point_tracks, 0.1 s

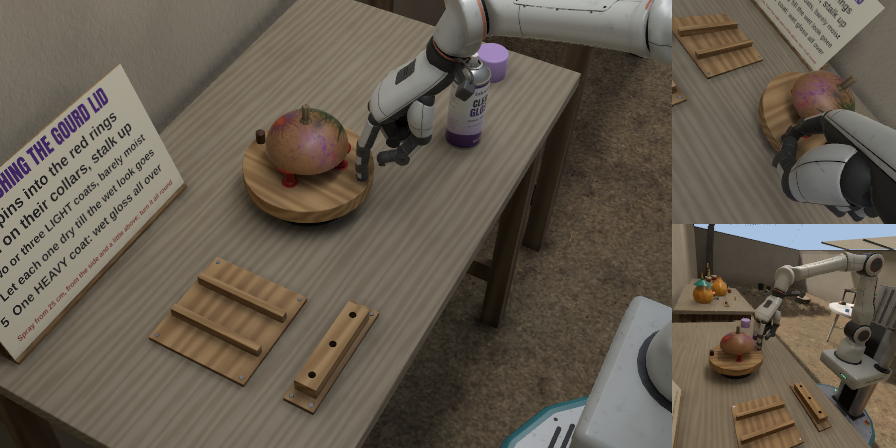R 130 -101 1451, 26 69 68, -95 5 31, 0, tips 46 111 134, 42 156 173, 8 57 91, -14 53 84, -31 53 77. Base. Camera 1920, 0 -67 -74
0: (400.4, 102.5, 1.369)
1: (422.0, 160.0, 1.447)
2: (409.9, 160.9, 1.454)
3: (0.046, 0.111, 0.134)
4: (0.042, 0.156, 0.173)
5: (0.008, 0.057, 0.091)
6: (-0.014, 0.053, 0.084)
7: (-0.031, 0.053, 0.077)
base: (0.000, 0.000, 0.000)

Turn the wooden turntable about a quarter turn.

0: (402.0, 82.0, 1.406)
1: (423.1, 139.1, 1.484)
2: (411.3, 140.0, 1.490)
4: (0.041, 0.156, 0.173)
